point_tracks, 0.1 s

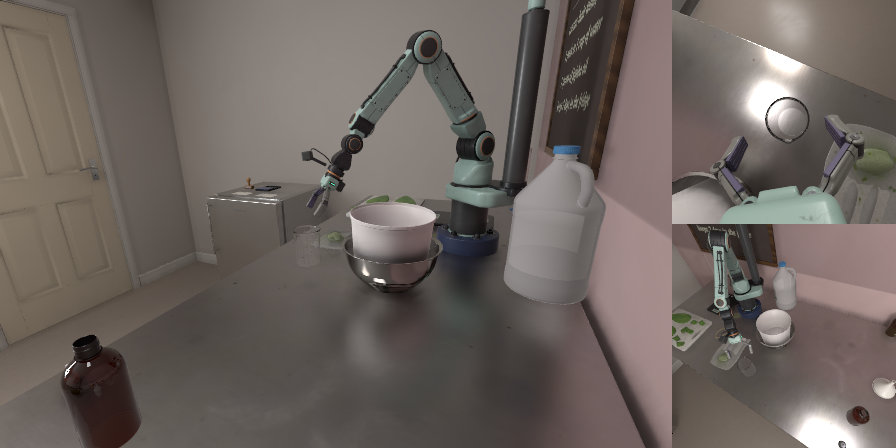R -62 -32 822, -51 85 10, -26 -27 93, 92. Camera 350, -3 -96 -29
0: (334.7, 170.8, 0.810)
1: (315.6, 216.1, 0.770)
2: (307.4, 206.2, 0.874)

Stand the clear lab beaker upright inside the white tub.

0: (333.4, 174.3, 0.811)
1: (314.1, 219.7, 0.773)
2: (306.5, 209.2, 0.877)
